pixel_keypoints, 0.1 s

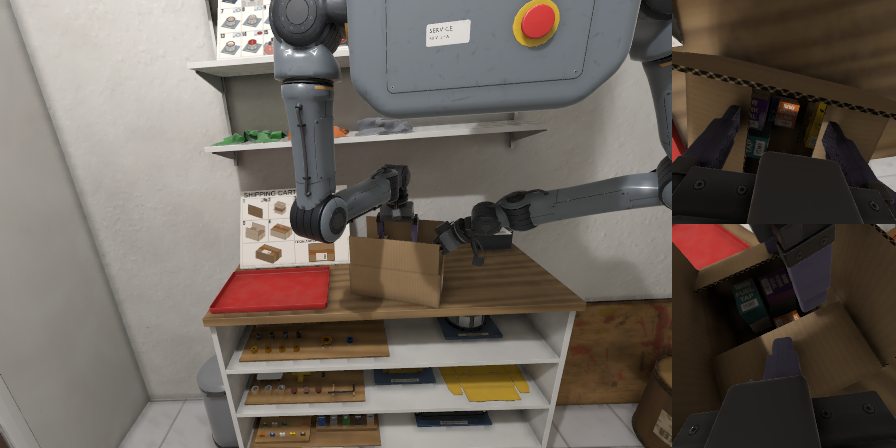R 263 86 950, -57 48 67, 61 -31 73, 0. L 197 46 1019, 12 87 47, 93 6 -36, 94. Base. Camera 545, -7 -94 -34

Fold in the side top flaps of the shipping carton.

R618521507583550503587545509 L563483516580537505548533505 B500500500
